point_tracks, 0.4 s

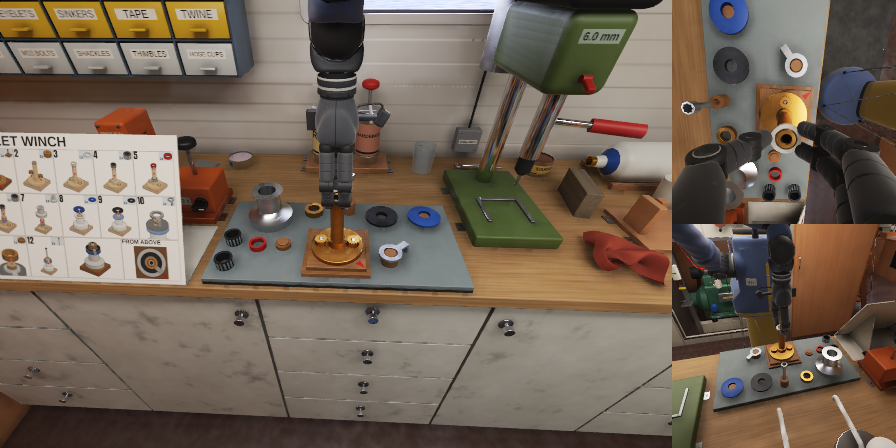R 2 -62 578, 0 79 62, -5 62 -79, 30, tips 0 -26 176, 15 26 178, -15 25 178. Camera 499, 0 -77 -63
0: (336.1, 129.3, 0.504)
1: (336.8, 183.9, 0.597)
2: (335.6, 197.7, 0.558)
3: (0.000, -0.026, 0.176)
4: (0.015, 0.026, 0.178)
5: (-0.015, 0.025, 0.178)

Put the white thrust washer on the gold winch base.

0: (336.3, 158.6, 0.539)
1: (336.7, 207.9, 0.626)
2: (336.1, 218.0, 0.599)
3: (0.000, -0.013, 0.171)
4: (0.015, 0.015, 0.174)
5: (-0.015, 0.014, 0.175)
